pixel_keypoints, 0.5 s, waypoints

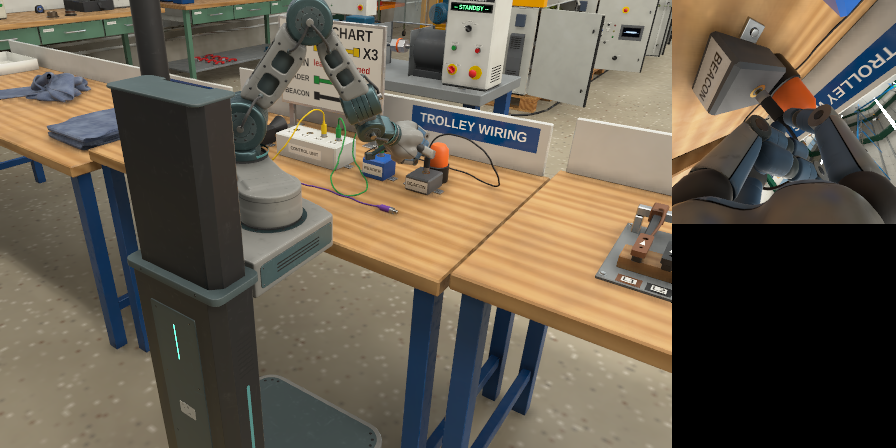R 247 -193 1491, 66 18 73, 39 -92 -11, 0, tips 0 22 127, 12 0 159, 0 -18 95, -10 0 159. Base. Camera 1468, 0 -89 -46

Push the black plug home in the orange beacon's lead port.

R564375500587399500590389500t500506493i487500492m500494502r508500494 B500500500
